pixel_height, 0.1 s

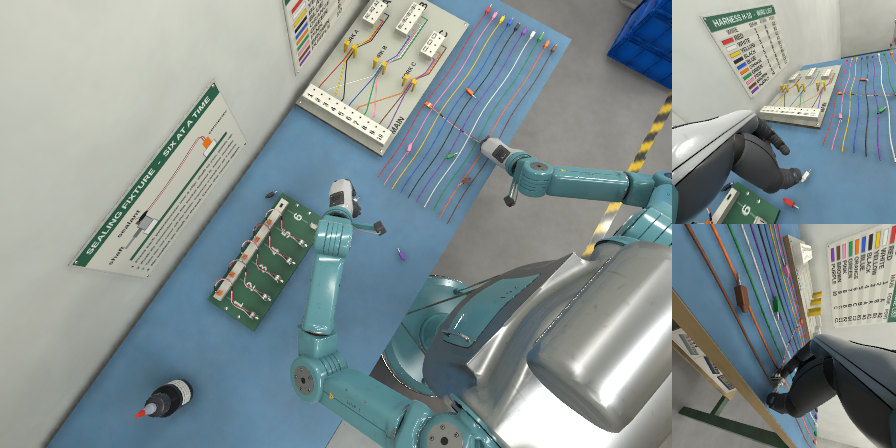R 446 1124 447, 34 83 44, -77 -2 64, 14, tips 15 26 124, 15 67 125, 6 44 74. L 44 981 257, 33 94 9, 27 0 -96, 13, tips 15 -27 124, 16 -67 125, 6 -44 74. Base. Camera 1139, 0 98 20, 100 0 0

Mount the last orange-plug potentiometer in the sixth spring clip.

R494148015500500500496t500503500i500496500m500500500 L354200158500500500501t500500500i500500500m500500500 B500500500
